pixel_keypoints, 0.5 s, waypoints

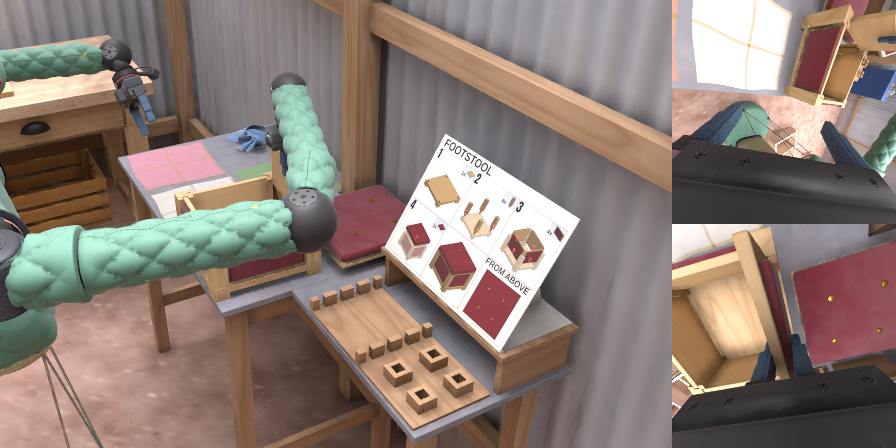R -111 -134 1865, 0 85 53, 90 -24 38, 21. L -508 -268 2029, 43 90 -1, 37 -19 -91, 110. Base. Camera 1103, 1 -85 -53

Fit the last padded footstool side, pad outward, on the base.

R453360504451427506458424502 L294291500
